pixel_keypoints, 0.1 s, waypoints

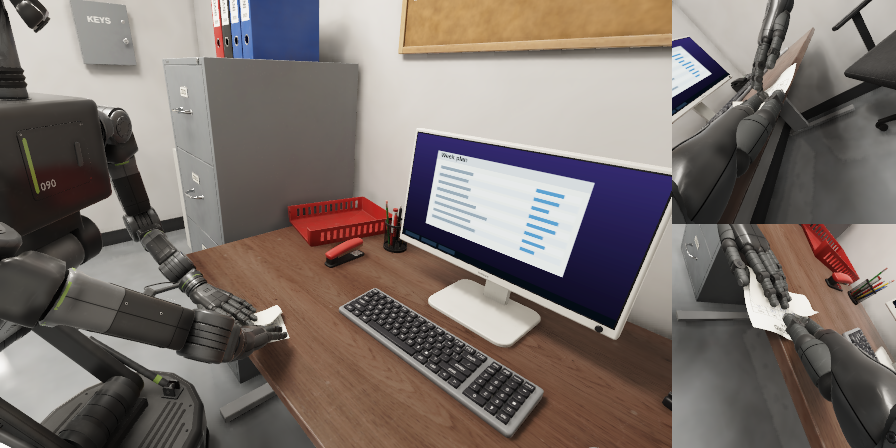R -175 299 722, 9 89 44, 20 -45 87, 24, tips 56 104 75, 27 143 97, 3 142 112, -17 145 98, -39 121 88. L -280 281 891, 35 93 14, -76 20 62, 32, tips 55 -104 74, 27 -146 94, 5 -156 99, -17 -147 95, -40 -123 85. Camera 1285, 2 -92 -39

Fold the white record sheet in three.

R401650498409733493418703501t499500500i500500500m501505496r500499501l500502497 L370603502384666502393666507i500505506m500505506r499502503l500501501
